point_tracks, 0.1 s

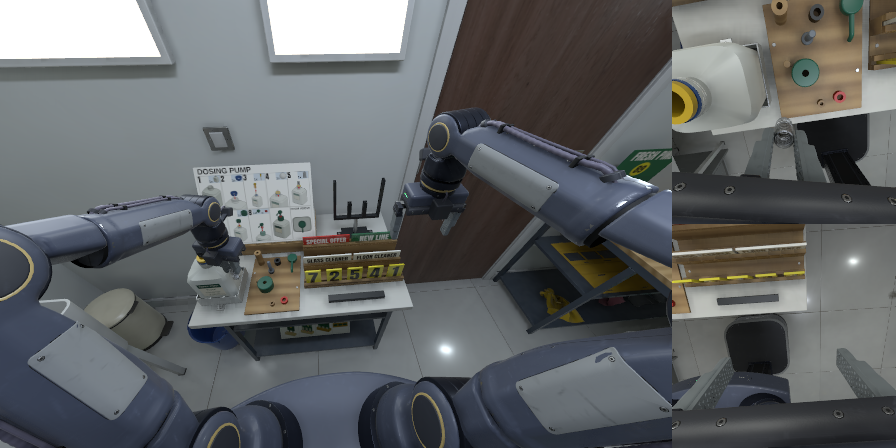R 191 16 509, 0 71 71, 99 -8 8, 110. L -300 129 646, 0 71 71, 99 11 -11, 21. Base. Camera 1552, 0 -70 -71
0: (435.7, 186.7, 0.424)
1: (391.0, 232.3, 0.504)
2: (446.1, 227.8, 0.514)
10: (215.3, 240.5, 0.561)
11: (237.8, 268.5, 0.644)
12: (224.5, 266.7, 0.648)
base: (0.000, 0.000, 0.000)

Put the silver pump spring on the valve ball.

0: (435.6, 186.6, 0.425)
1: (390.9, 232.2, 0.505)
2: (446.1, 227.7, 0.515)
10: (196.3, 225.2, 0.547)
11: (221.1, 255.8, 0.630)
12: (208.7, 254.1, 0.634)
